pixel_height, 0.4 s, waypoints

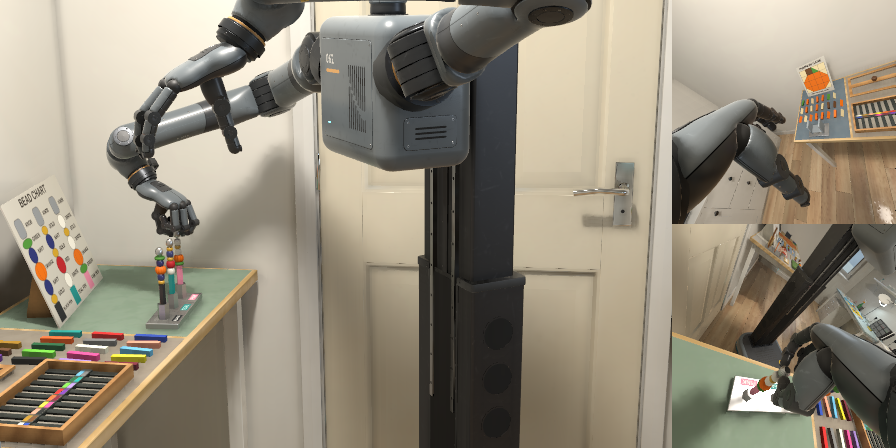R -362 486 1926, 6 100 -1, 89 -6 -46, 5, tips 17 30 107, 25 58 108, 6 44 74, -13 40 66. L -193 168 1156, -6 100 -1, 92 6 38, 96, tips 17 13 122, 29 -106 123, 6 -107 125, -18 -107 121. Base. Camera 639, -1 23 97, 100 2 0

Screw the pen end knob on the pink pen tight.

R175237153500531500495t501506499i500496499m500500495r500500495 L189144471 B500500500
